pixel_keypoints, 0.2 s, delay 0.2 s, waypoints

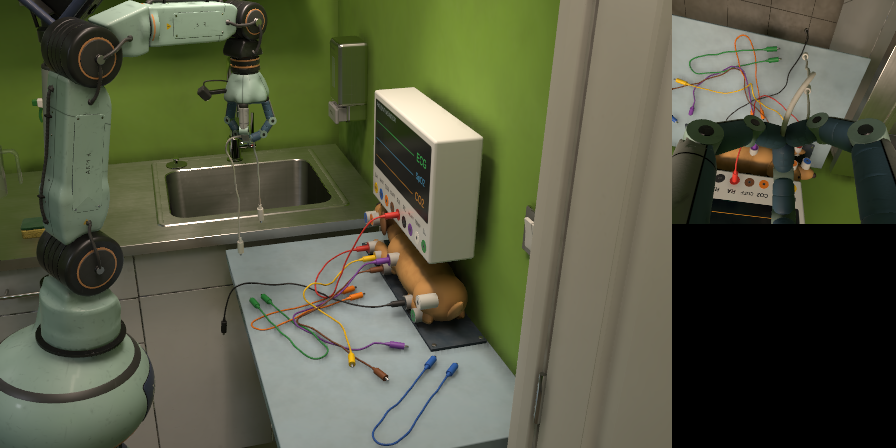R -182 -173 1567, 0 91 42, 7 -42 91, 0, tips 0 -6 131, 8 5 132, -7 4 132. Camera 887, -1 -90 -43

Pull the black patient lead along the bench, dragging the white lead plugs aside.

R418303461420391463422387463t500505496i491495494m508496494
